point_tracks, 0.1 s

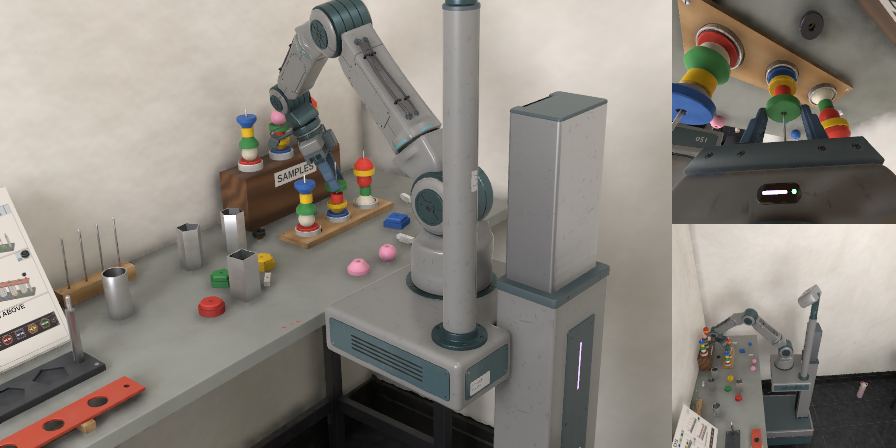R 0 -98 2008, 47 84 29, 14 -39 91, 49. Base. Camera 789, -5 -92 -39
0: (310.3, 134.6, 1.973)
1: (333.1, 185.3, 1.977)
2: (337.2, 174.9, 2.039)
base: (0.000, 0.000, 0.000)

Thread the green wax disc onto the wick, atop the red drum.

0: (310.7, 137.8, 1.976)
1: (333.7, 187.8, 1.984)
2: (337.1, 178.8, 2.037)
